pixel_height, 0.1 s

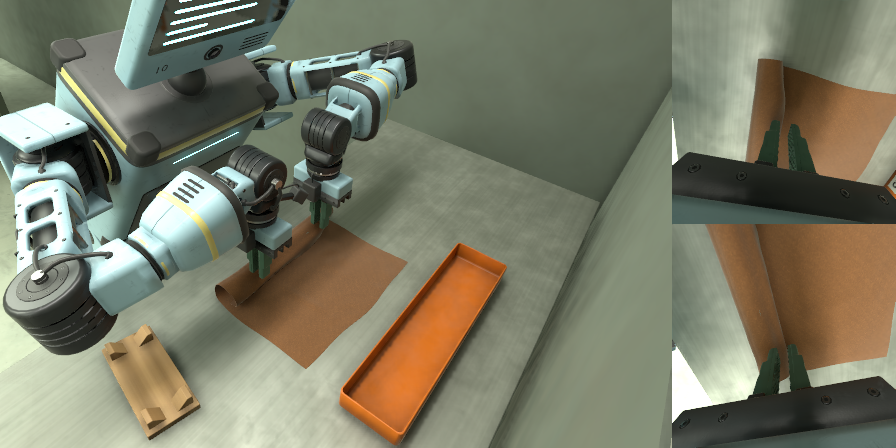R -92 604 578, -1 100 0, 81 0 -58, 13. L 15 605 727, 0 100 1, 80 0 -59, 13. Base. Camera 667, 5 64 76, 100 -8 0

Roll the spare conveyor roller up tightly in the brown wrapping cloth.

R248259064 L309213064 B500500500
